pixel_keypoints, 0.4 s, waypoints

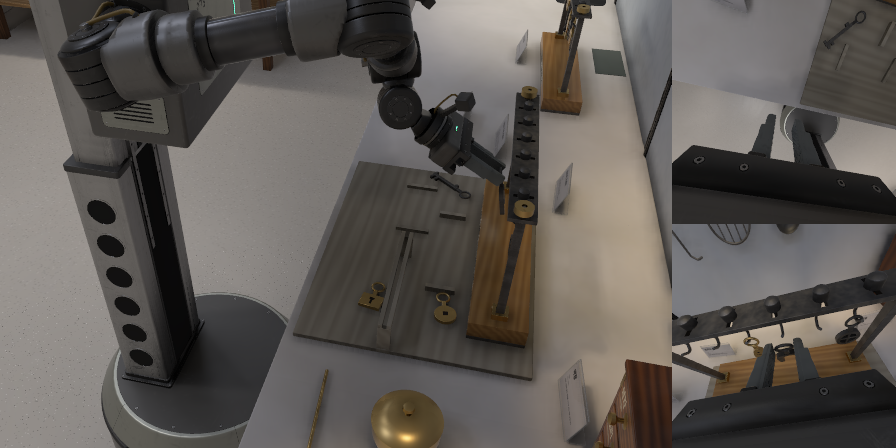R 277 -90 1168, 83 53 20, -21 62 -75, 27. L 107 -362 1487, 0 77 64, -23 62 -75, 24. Base. Camera 1647, 1 -77 -64

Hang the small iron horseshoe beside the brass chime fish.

R607359498660411498659432502 L550175500545260500549247500 B500500500
